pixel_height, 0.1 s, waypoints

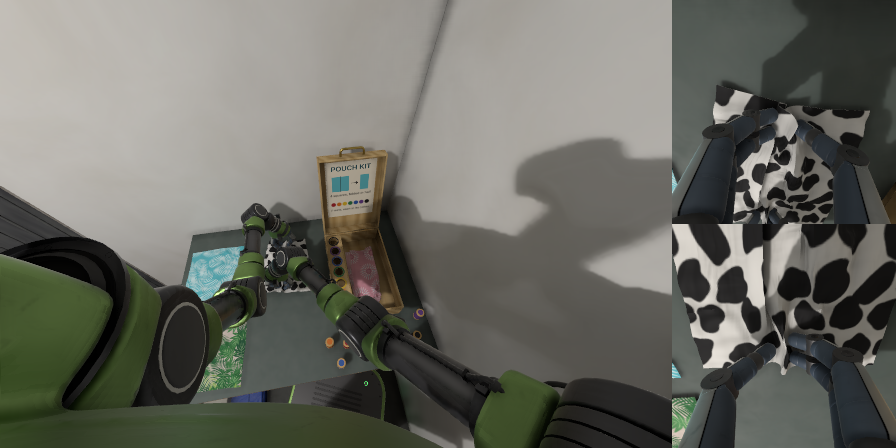R -217 900 335, 0 100 1, 99 0 15, 14, tips 0 -18 146, 12 13 146, -12 13 147. L -230 900 523, -1 100 0, 99 1 15, 17, tips 0 18 146, 12 -15 146, -12 -16 147. Base. Camera 918, 0 82 58, 100 0 0

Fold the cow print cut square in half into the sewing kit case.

R282285015499500498498t500503499i500500500m500501500 L283244016500500501490t500493500i500505501m500506500 B500500500
